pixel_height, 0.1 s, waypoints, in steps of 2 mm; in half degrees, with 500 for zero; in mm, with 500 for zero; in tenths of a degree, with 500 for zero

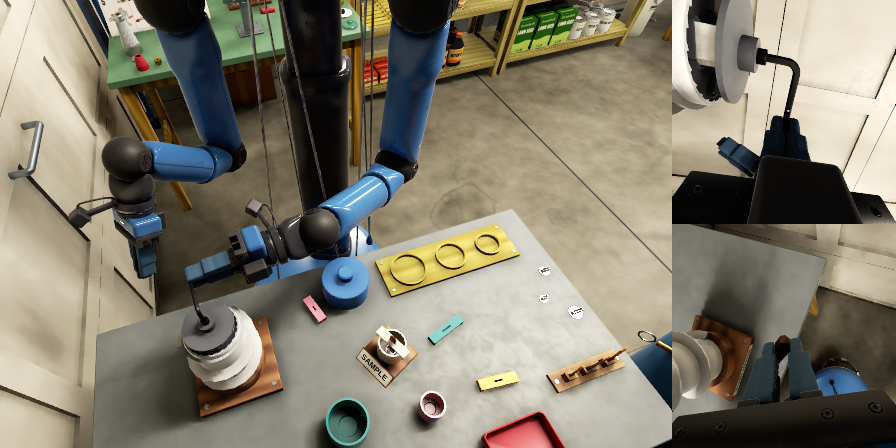R -398 655 401, -13 90 -41, -74 19 64, 15. L -253 564 326, -91 0 -41, 0 -100 0, 6. Base. Camera 1620, -3 80 60, 100 3 0

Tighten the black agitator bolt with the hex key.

R144266483501499500495 L200274528500516500494 B500500500
